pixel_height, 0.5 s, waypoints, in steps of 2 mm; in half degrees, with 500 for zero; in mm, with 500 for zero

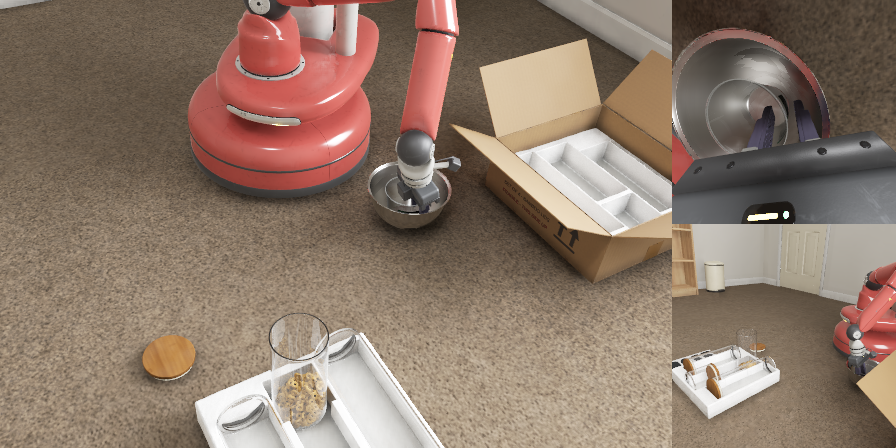R 231 1065 1232, 18 95 25, 45 15 -88, 28. Camera 1138, 2 67 74, 100 -3 0

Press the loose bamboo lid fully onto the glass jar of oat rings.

R419199048500500500502
